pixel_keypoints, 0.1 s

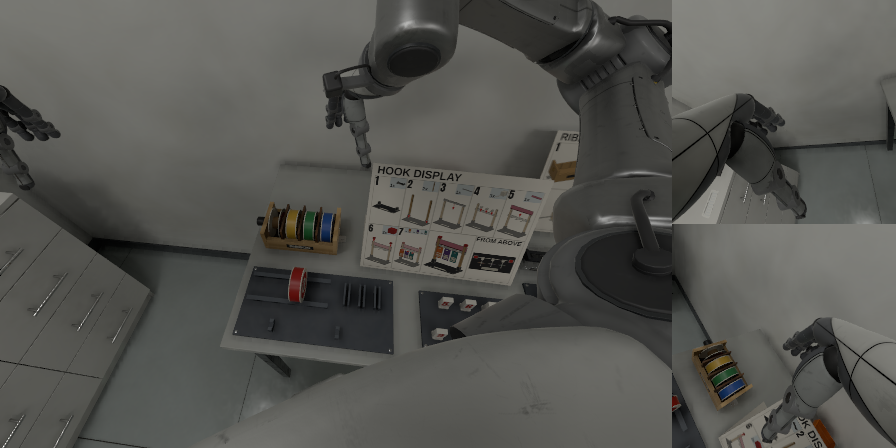R 20 -149 485, 0 58 81, -38 -75 54, 104, tips 9 -10 133, 25 112 135, 7 113 135, -11 113 131. L -469 -110 429, 0 58 81, 38 75 -54, 104, tips 9 10 133, 25 -112 135, 6 -113 135, -11 -113 131. Base. Head -23 54. Camera 713, 0 -58 -81

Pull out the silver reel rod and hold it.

R513268500 L128278501m500503500r500501500 B500500500 E499501
